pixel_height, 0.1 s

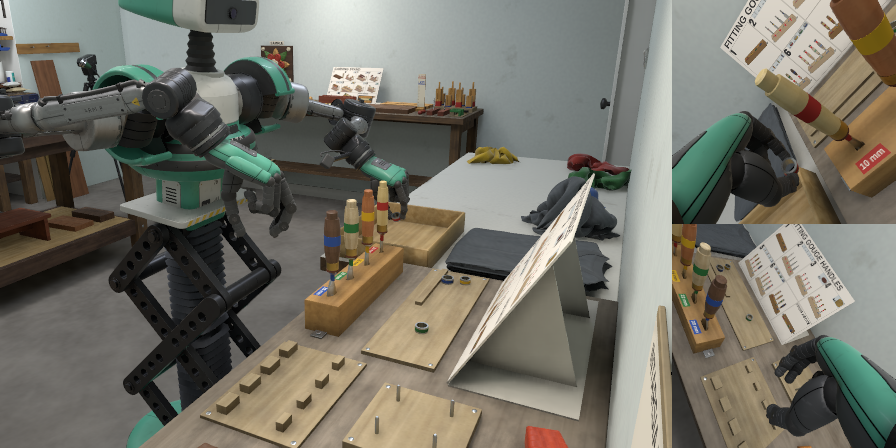R -116 269 794, 0 100 0, 99 0 14, 34, tips 15 22 125, 24 71 126, 6 71 126, -10 41 66, -21 39 59. L 137 397 1257, 26 96 7, -82 18 55, 7, tips 15 -31 124, 15 -62 125, 7 -44 65, -10 -42 57, -22 -42 52. Base. Camera 524, 0 32 95, 100 0 0

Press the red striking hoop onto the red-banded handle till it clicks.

R257226255500500500499t500500500i500500500m500500500r500500500l500500500 L409216132494507511493t501493499i501507499m500500500r500500500l501501501 B500500500
